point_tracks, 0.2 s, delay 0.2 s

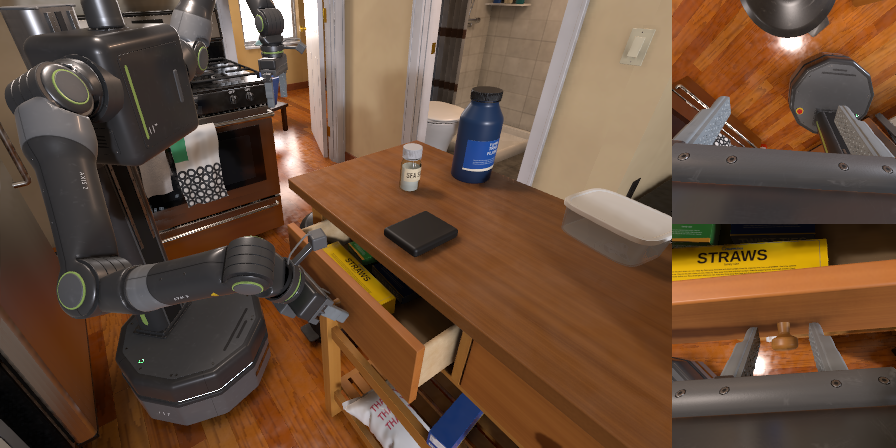R -8 148 659, 54 43 72, 56 46 -70, 51. L -183 -396 1135, 2 83 56, -19 55 -81, 110. Camera 528, -2 -83 -56
0: (288.9, 283.5, 0.573)
1: (320.4, 292.6, 0.684)
2: (341.7, 316.3, 0.634)
10: (272.4, 55.5, 1.068)
11: (269.8, 102.8, 1.082)
12: (283.3, 91.8, 1.188)

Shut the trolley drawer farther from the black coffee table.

0: (326.5, 265.6, 0.605)
1: (351.2, 276.7, 0.716)
2: (373.7, 298.1, 0.667)
10: (272.5, 55.6, 1.069)
11: (269.9, 102.9, 1.083)
12: (283.3, 91.9, 1.188)
